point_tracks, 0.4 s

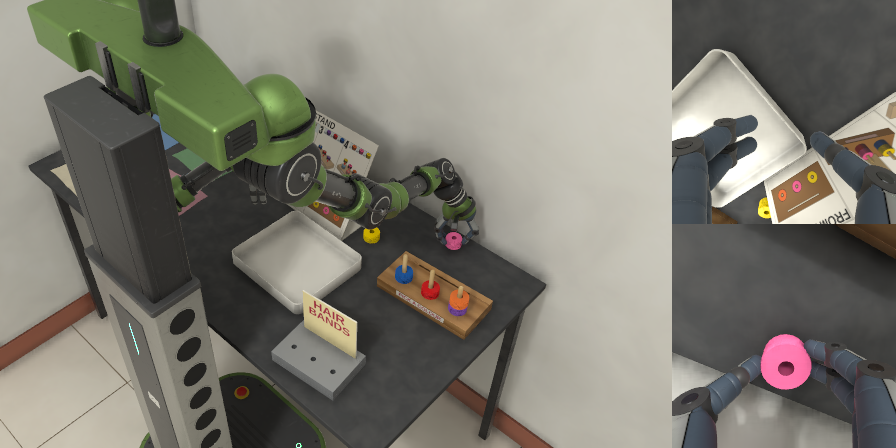R 335 42 1985, 1 73 69, -98 -13 15, 37, tips 0 -27 145, 12 27 146, -12 28 147. L -209 -89 1942, 0 73 68, -1 -68 73, 50, tips 0 34 145, 12 -33 146, -12 -33 146. Base. Camera 2214, 0 -73 -69
0: (458.4, 206.3, 1.903)
1: (463.9, 239.3, 1.981)
2: (443.4, 236.5, 1.990)
3: (0.000, -0.027, 0.145)
4: (0.012, 0.027, 0.146)
5: (-0.012, 0.028, 0.147)
10: (255.8, 156.3, 1.859)
11: (260.2, 182.7, 1.967)
12: (258.5, 199.2, 1.916)
13: (0.000, 0.034, 0.145)
14: (0.012, -0.033, 0.146)
15: (-0.012, -0.033, 0.146)
base: (0.000, 0.000, 0.000)

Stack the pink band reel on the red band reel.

0: (457.5, 197.5, 1.845)
1: (460.3, 231.4, 1.924)
2: (444.8, 229.3, 1.931)
3: (0.000, -0.018, 0.142)
4: (0.012, 0.019, 0.144)
5: (-0.012, 0.019, 0.145)
10: (255.8, 156.3, 1.859)
11: (260.2, 182.7, 1.967)
12: (258.4, 199.2, 1.916)
